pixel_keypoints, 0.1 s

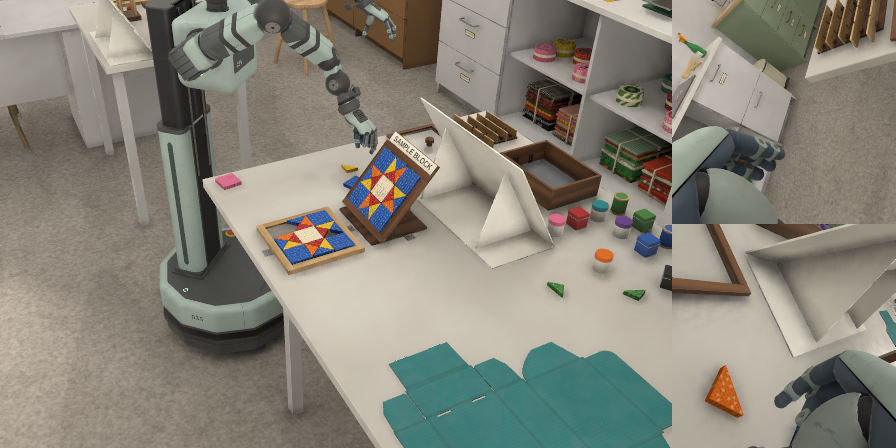R 83 -222 2083, -2 81 58, 76 39 -52, 23, tips 13 15 105, 13 64 105, 5 37 62, -8 34 55. L 143 -637 2441, -1 81 58, -99 -10 13, 81, tips 13 10 103, 18 -89 104, 3 -89 105, -11 -90 102. Base. Camera 1929, 0 -82 -57

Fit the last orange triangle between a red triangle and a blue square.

R536326505528377506541387503t500500500i500500500m500500500r500500500 L542168500 B500500500
